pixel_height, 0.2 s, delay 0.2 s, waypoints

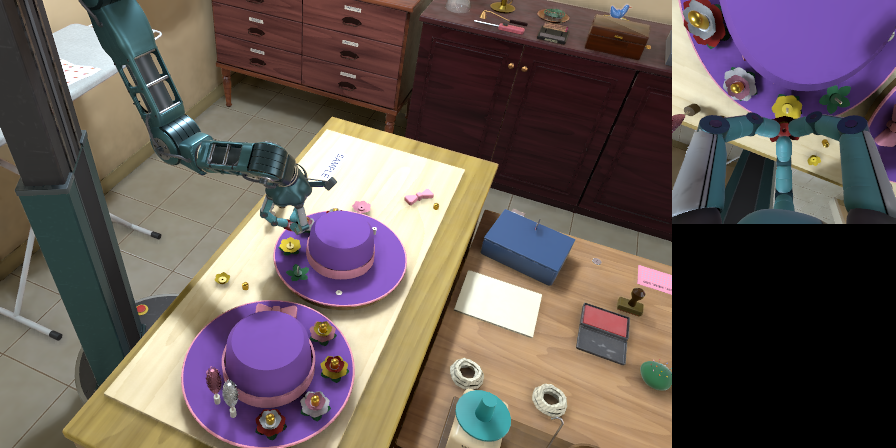R -57 892 958, 3 100 2, -43 3 -90, 12, tips 0 -14 136, 13 7 137, -12 7 136. Base. Camera 1001, 4 68 74, 100 -5 0

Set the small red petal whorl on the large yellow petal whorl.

R289228101498500504488t500503498i495496497m504497497 B500500500
